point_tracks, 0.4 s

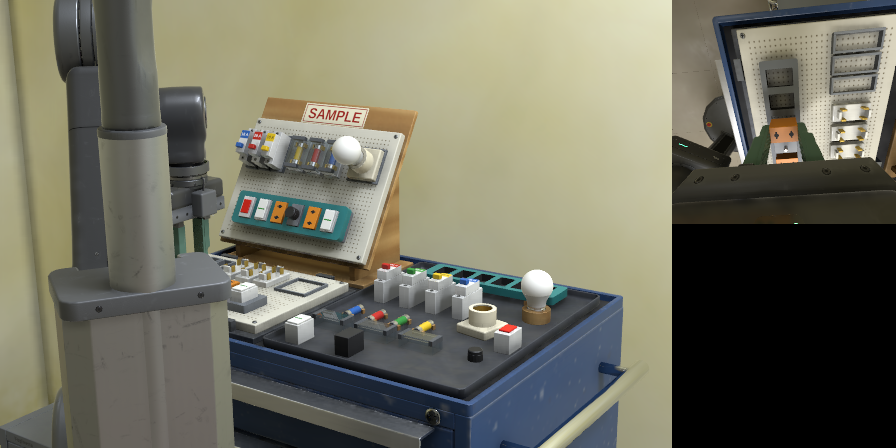R -216 57 1610, 2 96 26, 59 -23 77, 35. Base. Camera 547, -2 -96 -26
0: (185.2, 182.4, 1.578)
1: (177.2, 265.7, 1.589)
2: (202.7, 256.4, 1.631)
base: (0.000, 0.000, 0.000)

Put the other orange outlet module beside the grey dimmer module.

0: (185.2, 186.8, 1.579)
1: (185.3, 266.9, 1.603)
2: (194.8, 263.4, 1.619)
